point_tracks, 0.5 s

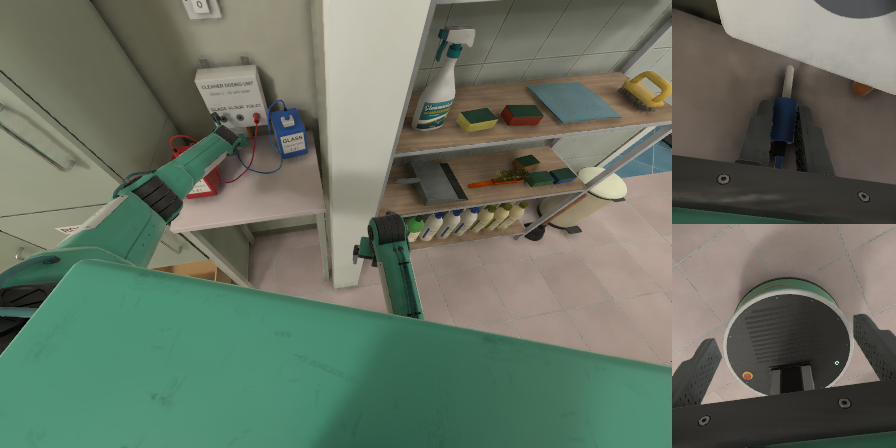R 121 123 740, 0 52 85, 98 15 -9, 110. L -422 -328 989, -25 -21 94, 94 -29 18, 18. Base. Camera 1576, 0 -52 -85
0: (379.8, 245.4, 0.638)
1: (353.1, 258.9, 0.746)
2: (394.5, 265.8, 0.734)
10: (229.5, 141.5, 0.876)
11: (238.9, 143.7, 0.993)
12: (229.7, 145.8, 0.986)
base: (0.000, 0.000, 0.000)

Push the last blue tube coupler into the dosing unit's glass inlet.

0: (379.7, 245.5, 0.637)
1: (353.0, 258.9, 0.746)
2: (394.5, 265.9, 0.734)
10: (226.3, 137.7, 0.800)
11: (236.1, 140.8, 0.915)
12: (230.8, 141.8, 0.912)
